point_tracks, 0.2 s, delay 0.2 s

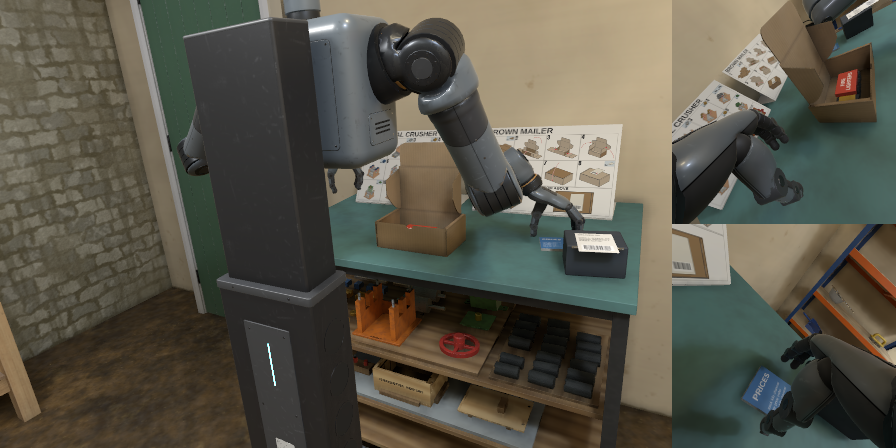R 586 21 1201, 13 95 29, 93 -1 -37, 84, tips 17 -3 123, 28 97 125, 6 97 124, -17 97 121. L 33 -120 1452, 15 94 31, -97 19 -11, 60, tips 16 -8 123, 27 -85 124, 6 -85 124, -16 -86 121. Base. Camera 482, -10 -95 -30
0: (554.0, 187.3, 1.166)
1: (532.2, 230.7, 1.220)
2: (575.0, 230.7, 1.182)
3: (0.017, -0.003, 0.123)
4: (0.028, 0.097, 0.125)
5: (0.006, 0.097, 0.124)
6: (-0.017, 0.097, 0.121)
10: (340.0, 149.4, 1.415)
11: (333.3, 188.3, 1.448)
12: (357.3, 183.8, 1.457)
13: (0.016, -0.008, 0.123)
14: (0.027, -0.085, 0.124)
15: (0.006, -0.085, 0.124)
16: (-0.016, -0.086, 0.121)
base: (0.000, 0.000, 0.000)

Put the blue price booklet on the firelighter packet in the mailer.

0: (553.8, 193.2, 1.170)
1: (532.0, 236.1, 1.225)
2: (574.6, 236.2, 1.187)
4: (0.028, 0.097, 0.124)
5: (0.006, 0.096, 0.124)
6: (-0.017, 0.096, 0.121)
10: (340.0, 149.4, 1.415)
11: (333.2, 188.3, 1.448)
12: (357.3, 183.8, 1.457)
16: (-0.017, -0.086, 0.121)
